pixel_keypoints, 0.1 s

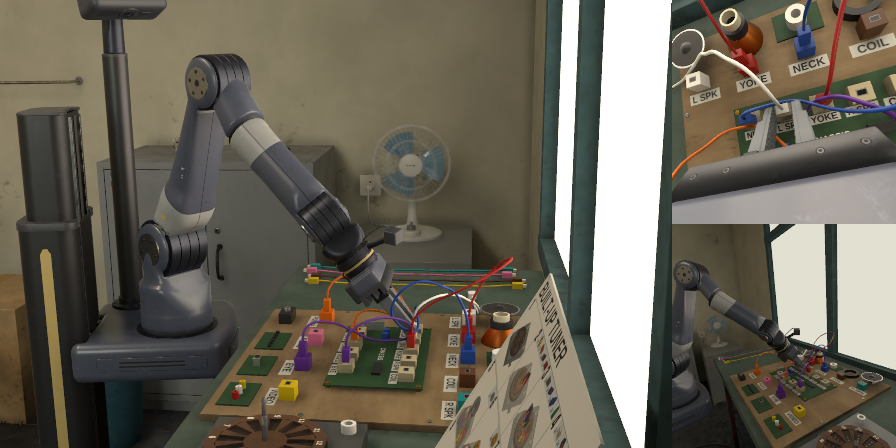R 121 166 1459, 63 77 8, -15 22 -96, 22. Base. Camera 1317, -2 -98 -22

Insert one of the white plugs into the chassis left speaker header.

R526564500571638502570653497 B500500500
